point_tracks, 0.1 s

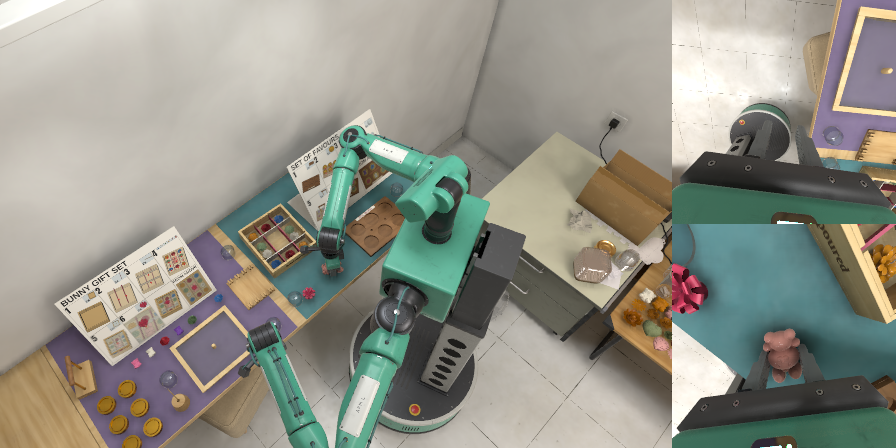R -15 162 1812, 3 54 84, -20 -82 53, 41. L -182 414 1464, 3 54 84, -62 -65 44, 35. Base. Camera 1630, -2 -54 -84
0: (329.6, 250.9, 1.710)
1: (332.6, 273.9, 1.795)
2: (329.4, 259.6, 1.828)
10: (268.3, 348.4, 1.363)
11: (269.0, 354.5, 1.476)
12: (279.4, 368.7, 1.451)
base: (0.000, 0.000, 0.000)

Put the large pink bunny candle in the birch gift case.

0: (329.6, 249.7, 1.705)
1: (332.2, 271.7, 1.792)
2: (329.6, 259.7, 1.819)
10: (268.4, 348.3, 1.363)
11: (269.0, 354.5, 1.476)
12: (279.4, 368.7, 1.451)
